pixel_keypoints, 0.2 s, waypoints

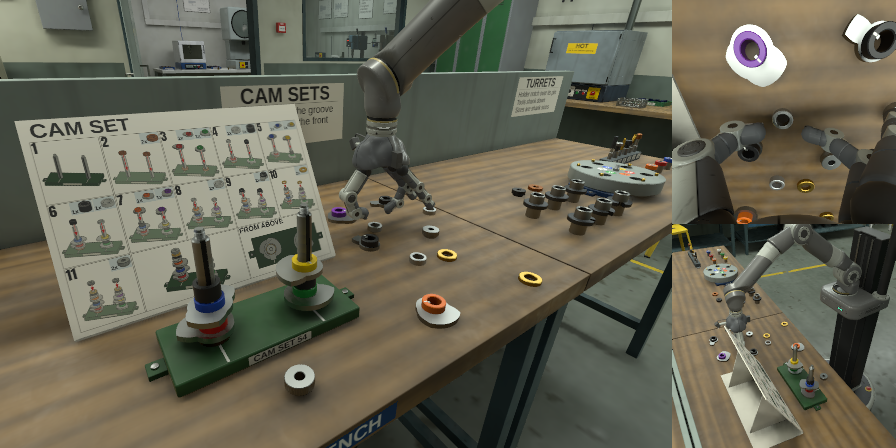R 88 -22 814, -1 90 43, 88 -20 44, 44, tips 0 -35 158, 30 124 157, 0 32 160, -30 124 157. Camera 362, 3 -90 -43

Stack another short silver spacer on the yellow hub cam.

R541416509525499507551490510t500499500i500500500m500501500r500500501
